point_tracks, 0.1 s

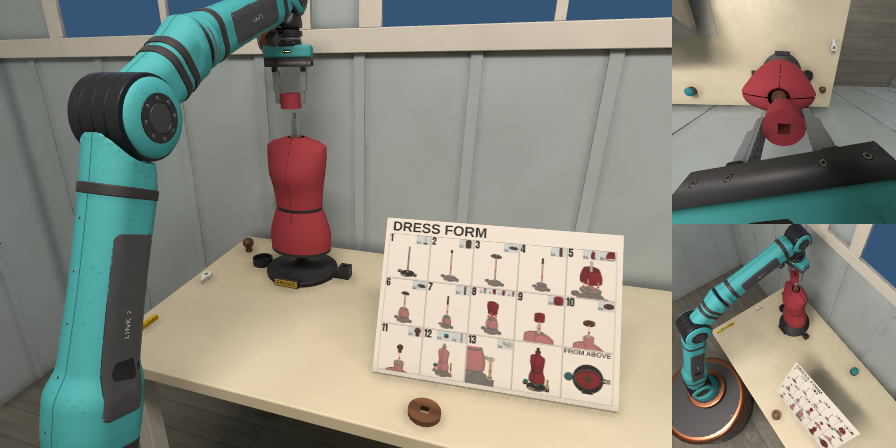R -111 -309 1077, 1 93 37, -100 -2 8, 50. Base. Camera 582, -2 -93 -37
0: (287.2, 44.3, 1.033)
1: (303.9, 97.1, 1.075)
2: (275.6, 97.2, 1.080)
base: (0.000, 0.000, 0.000)

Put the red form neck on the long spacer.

0: (290.7, 50.0, 1.032)
1: (305.5, 102.5, 1.073)
2: (280.9, 102.7, 1.078)
